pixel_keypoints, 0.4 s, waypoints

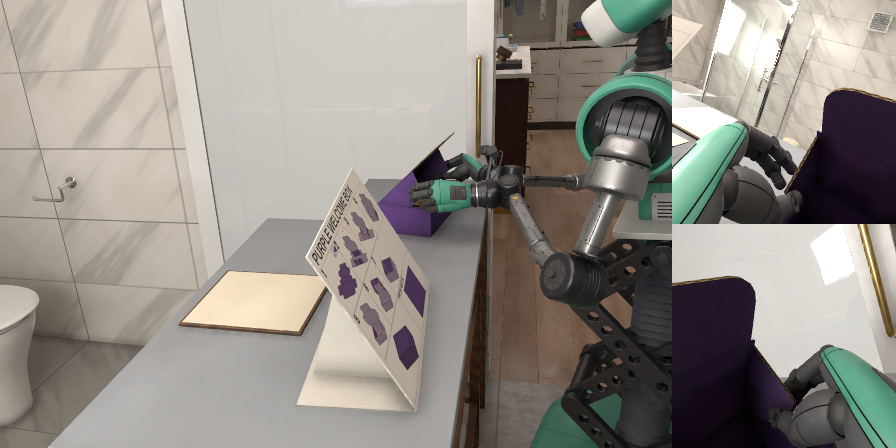R 283 -136 1751, -85 30 43, 12 -69 71, 0, tips 17 40 124, 21 55 127, 6 49 122, -10 43 56, -22 42 51. L 202 -69 1561, -60 15 78, 80 10 59, 12, tips 16 -32 124, 24 -63 126, 5 -54 123, -10 -42 56, -22 -41 51. Base. Camera 645, -8 -92 -38

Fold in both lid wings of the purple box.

R640405501600432501600425501t491523489i498479491m500493496r500500500l500500500 L610426470593458480568450472t499519500i499483500m501476502r500502509l501502507 B500500500
